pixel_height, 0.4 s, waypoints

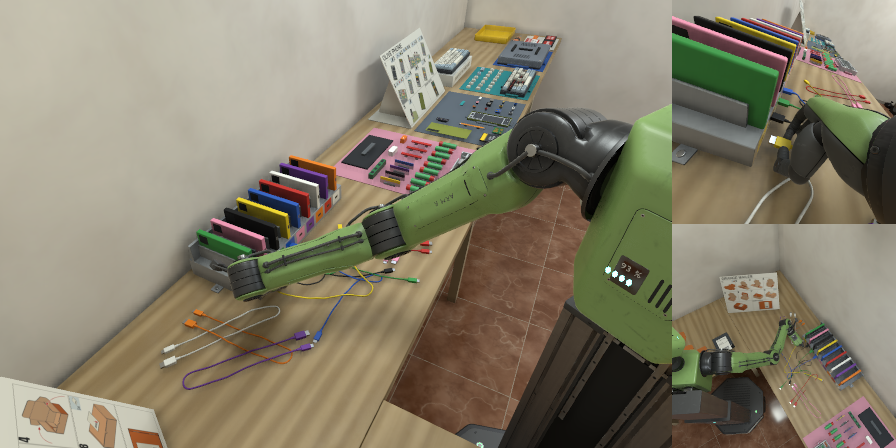R -181 770 708, -22 95 20, 55 -5 84, 4, tips 18 33 106, 18 59 108, 7 45 63, -11 43 56. Base. Camera 789, -2 63 78, 100 2 0

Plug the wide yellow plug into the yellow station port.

R264287018498500500496t501509496i502491495m500500500r500500500 B500500500
